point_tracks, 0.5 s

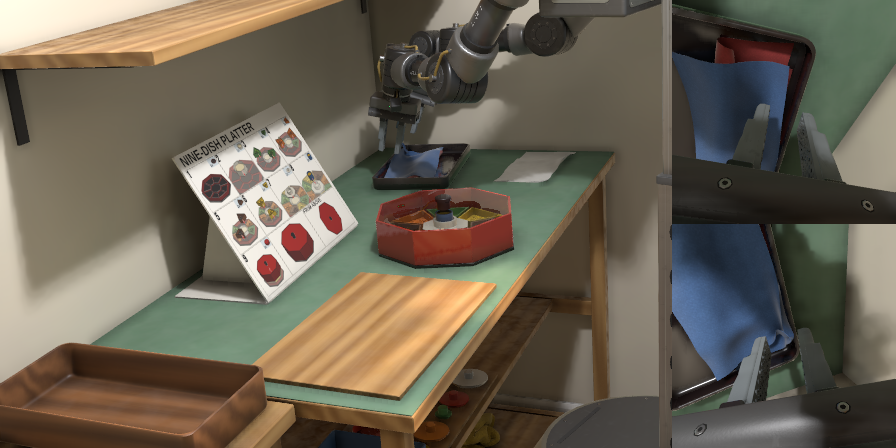R 175 -243 2592, -23 89 40, -92 -33 20, 27. L 126 -180 2436, -9 89 44, -95 -21 23, 27. Base. Camera 695, -10 -94 -31
0: (418.4, 79.1, 2.543)
1: (414.7, 127.7, 2.587)
2: (397.1, 121.8, 2.596)
10: (395.0, 96.7, 2.383)
11: (379.3, 143.6, 2.441)
12: (398.8, 147.6, 2.430)
base: (0.000, 0.000, 0.000)

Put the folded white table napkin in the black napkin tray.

0: (419.1, 78.4, 2.541)
1: (415.3, 127.0, 2.585)
2: (397.6, 121.1, 2.594)
10: (395.9, 96.1, 2.381)
11: (379.9, 143.0, 2.439)
12: (399.5, 147.0, 2.428)
base: (-0.039, 0.000, 0.000)
